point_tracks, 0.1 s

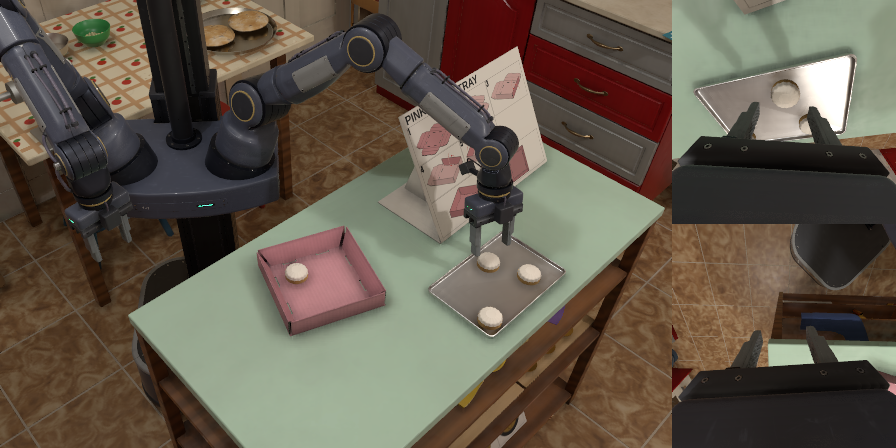R -444 42 1327, 0 72 69, 65 -53 55, 60. L 323 42 1398, 8 83 55, 91 -29 31, 66. Base. Camera 1064, 1 -72 -69
0: (95.2, 198.9, 1.244)
1: (93.1, 255.3, 1.306)
2: (126.7, 233.4, 1.349)
10: (493.1, 193.5, 1.332)
11: (507.3, 237.0, 1.411)
12: (472.8, 249.1, 1.385)
base: (0.000, 0.000, 0.000)

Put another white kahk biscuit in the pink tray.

0: (95.1, 199.0, 1.244)
1: (93.0, 255.3, 1.306)
2: (126.6, 233.4, 1.349)
10: (493.6, 193.8, 1.332)
11: (508.0, 237.1, 1.411)
12: (473.5, 249.4, 1.385)
